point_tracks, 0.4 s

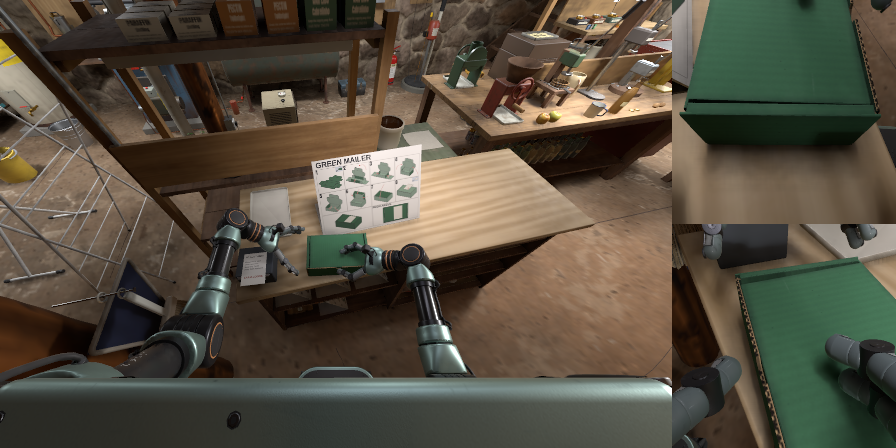R 25 127 750, -83 12 55, 22 -83 52, 54, tips 0 -34 145, 12 32 146, -12 41 146. L -131 92 784, 74 40 54, 1 80 -60, 126, tips 0 84 140, 12 -84 141, -12 -83 141. Base. Head 0 53. Camera 1619, 0 -60 -80
0: (375.7, 259.7, 0.685)
1: (340.2, 271.3, 0.731)
2: (344.6, 251.0, 0.770)
3: (0.000, -0.034, 0.145)
4: (0.012, 0.032, 0.146)
5: (-0.012, 0.041, 0.146)
10: (266.7, 236.6, 0.719)
11: (295.7, 268.3, 0.740)
12: (299.5, 232.0, 0.828)
13: (0.000, 0.084, 0.140)
14: (0.012, -0.084, 0.141)
15: (-0.012, -0.083, 0.141)
base: (0.000, 0.000, 0.000)
head: (0.000, 0.926)

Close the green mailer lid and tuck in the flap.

0: (375.4, 259.9, 0.691)
1: (340.1, 272.2, 0.735)
2: (344.6, 251.8, 0.776)
3: (0.000, -0.035, 0.145)
4: (0.012, 0.034, 0.146)
5: (-0.012, 0.043, 0.147)
10: (258.3, 233.1, 0.703)
11: (288.2, 265.7, 0.724)
12: (292.9, 228.9, 0.812)
13: (0.000, 0.085, 0.140)
14: (0.012, -0.083, 0.142)
15: (-0.012, -0.084, 0.141)
